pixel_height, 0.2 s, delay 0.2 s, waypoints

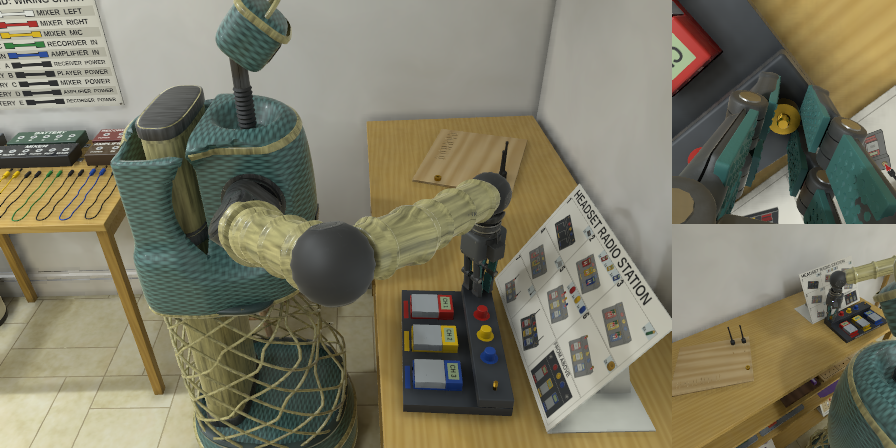R 276 831 947, 0 100 -1, 87 0 50, 18. Base. Camera 901, -3 57 82, 100 5 0

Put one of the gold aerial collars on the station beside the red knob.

R477283066500500500512 B500500500
